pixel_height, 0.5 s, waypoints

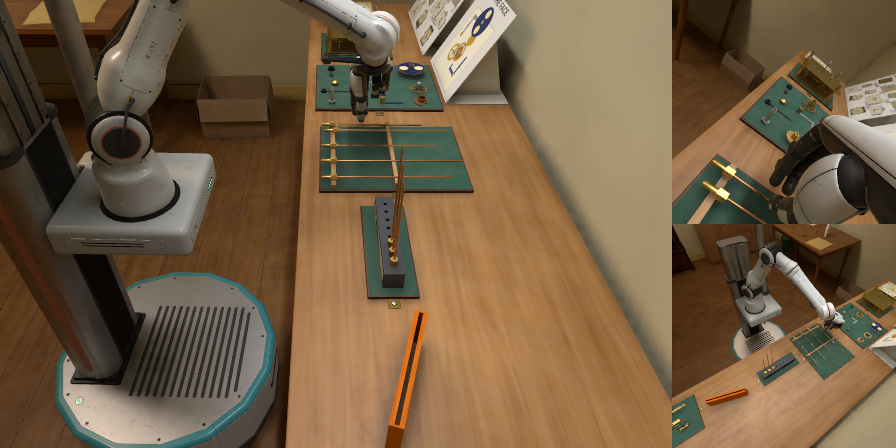R 75 685 1215, 2 100 0, -2 0 100, 9, tips 21 52 176, 33 82 178, 9 81 178, -14 57 94, -31 56 84. Base. Camera 743, 1 67 74, 100 -1 0

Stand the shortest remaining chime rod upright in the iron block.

R358120030500500500501t500500500i501499500m500500500r500500499l500500499 B500500500
